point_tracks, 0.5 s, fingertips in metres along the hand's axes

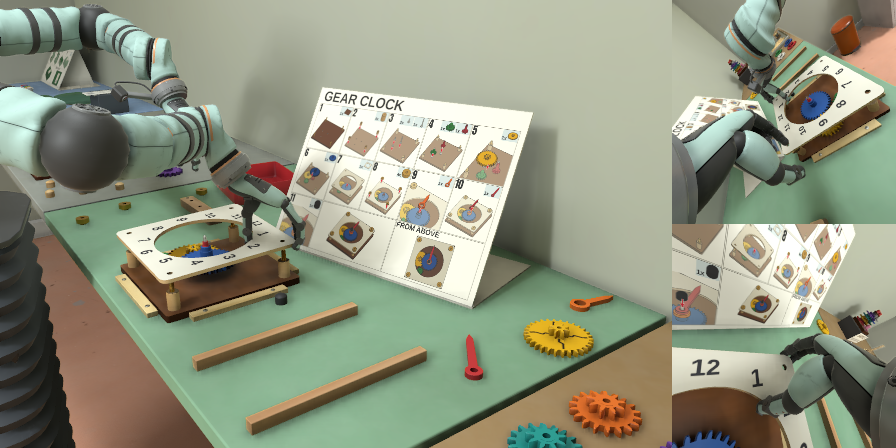R -103 25 1034, 1 93 38, 98 5 -17, 66, tips 13 2 105, 21 80 105, 5 82 105. L -269 -111 1176, 2 94 35, -72 -23 65, 22, tips 12 -15 105, 13 -63 105, 5 -36 62. Base. Camera 461, -2 -93 -36
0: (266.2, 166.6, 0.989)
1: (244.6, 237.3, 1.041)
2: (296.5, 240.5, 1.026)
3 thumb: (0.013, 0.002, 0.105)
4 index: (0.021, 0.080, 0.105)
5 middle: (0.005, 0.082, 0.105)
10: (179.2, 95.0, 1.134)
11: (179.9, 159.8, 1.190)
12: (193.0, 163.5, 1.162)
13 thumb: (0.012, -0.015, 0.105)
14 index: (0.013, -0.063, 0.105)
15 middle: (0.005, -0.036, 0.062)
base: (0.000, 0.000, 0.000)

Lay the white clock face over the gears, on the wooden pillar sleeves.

0: (267.2, 166.5, 0.988)
1: (249.7, 237.5, 1.039)
2: (292.5, 240.2, 1.027)
3 thumb: (0.015, 0.039, 0.099)
4 index: (0.016, 0.058, 0.105)
5 middle: (0.007, 0.062, 0.103)
10: (179.3, 95.1, 1.134)
11: (180.0, 159.7, 1.190)
12: (193.2, 163.5, 1.163)
13 thumb: (0.013, -0.015, 0.105)
